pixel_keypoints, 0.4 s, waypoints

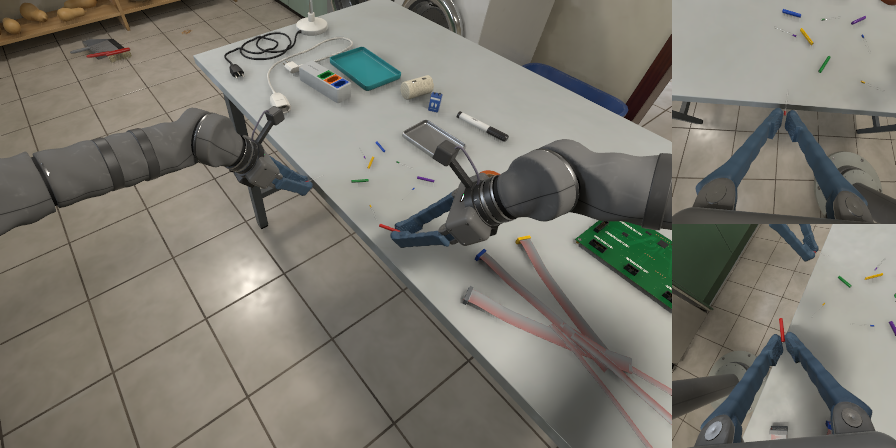R 113 17 653, -58 28 77, 42 -71 57, 5. L -72 -83 824, 56 23 80, 51 66 -55, 5. Camera 584, -1 -63 -77

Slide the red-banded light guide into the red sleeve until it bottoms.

R624482500564520502568508498 L425406491467441495463432490
